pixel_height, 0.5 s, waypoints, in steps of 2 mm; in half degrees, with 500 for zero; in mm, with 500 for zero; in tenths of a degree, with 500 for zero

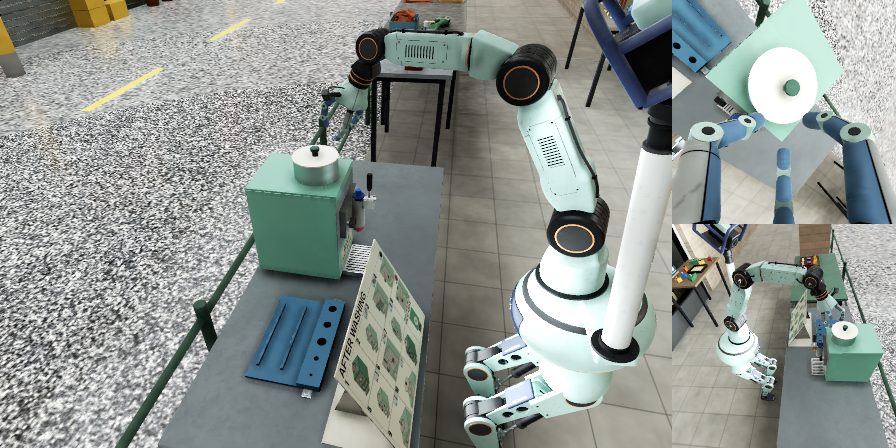R -16 503 1123, -39 90 18, -5 -22 98, 50, tips 0 -33 146, 28 16 147, -29 16 147. Base. Camera 1714, -2 59 80, 100 4 0

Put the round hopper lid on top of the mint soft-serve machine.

R385127606501501500501t500500500i501500500m500500500 B500500500
